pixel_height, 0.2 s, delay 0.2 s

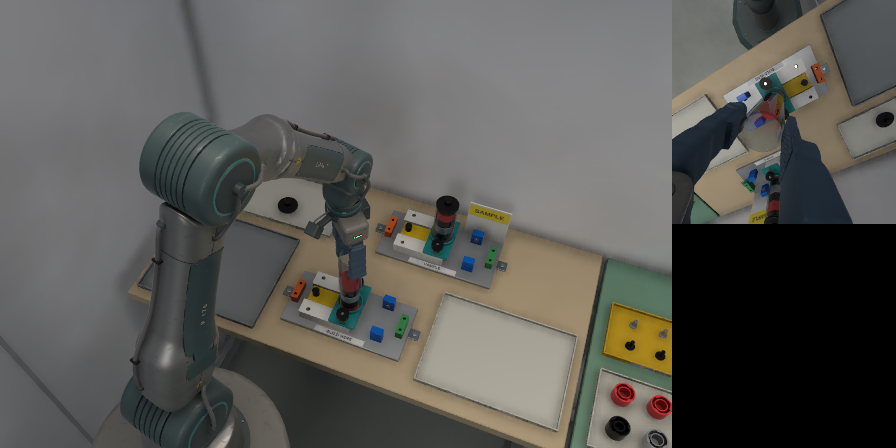R -2 1057 739, 0 100 0, -38 0 92, 47. Base. Camera 1261, -2 79 61, 100 2 0

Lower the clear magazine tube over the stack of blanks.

R344254193500500500490 B500500500
